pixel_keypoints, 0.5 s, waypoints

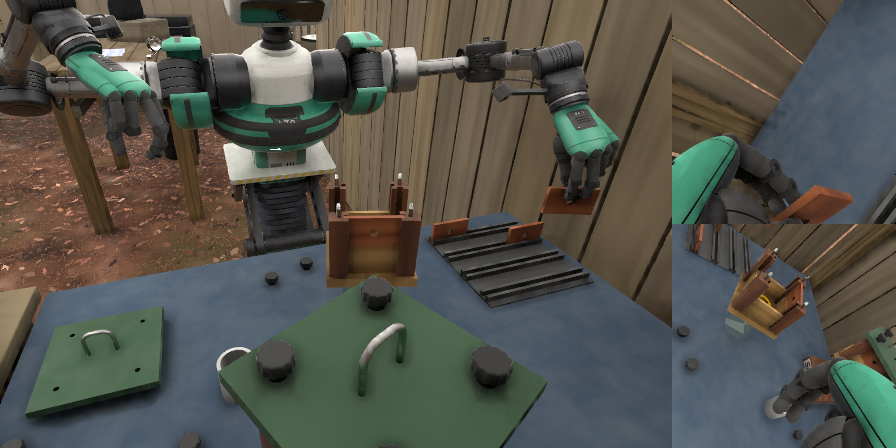R -302 -116 617, -3 92 39, 96 13 -23, 44, tips 15 17 125, 23 76 126, 7 76 125, -10 40 66, -22 39 60. L 408 -59 702, 21 84 51, -6 -51 86, 3, tips 15 -37 125, 25 -55 126, 6 -56 125, -10 -42 57, -22 -41 52. Base. Camera 513, 0 -86 -51

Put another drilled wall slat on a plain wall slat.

R288258500285382499319388501t500500500i500500500m500500500r500500500l500500500 L734237404727356402730361406t502488496i498507497m499506497r500500499l500500499 B500500500
